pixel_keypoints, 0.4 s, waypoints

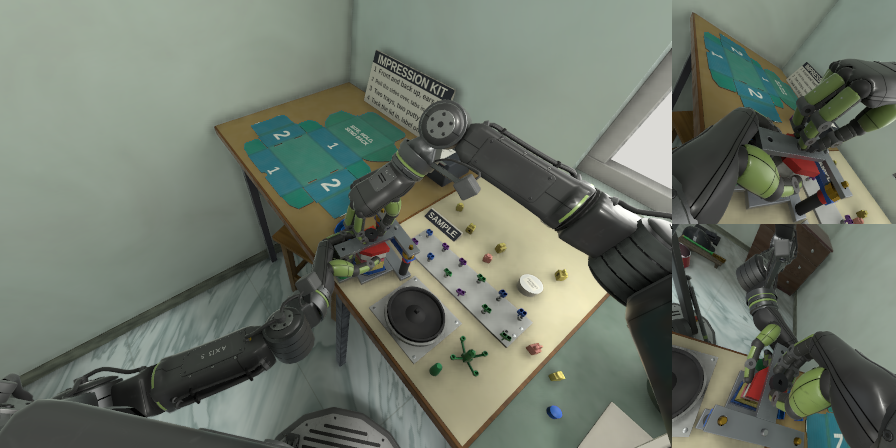R 65 16 554, 0 64 77, -95 24 -19, 18, tips 16 28 124, 24 62 126, 6 61 126, -10 43 56, -22 42 51. L 59 48 587, 88 -19 42, 43 70 -57, 31, tips 15 -15 125, 15 -78 126, 6 -44 75, -10 -40 66, -22 -39 60. Base. Camera 559, 0 -64 -77

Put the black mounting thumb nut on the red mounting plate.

R539439501539509496527513502t500509498i498493498m501496499r500500500l500500500 L473558499533544508524526490t502471493i503530492m500500496r500500497l501500497 B500500500
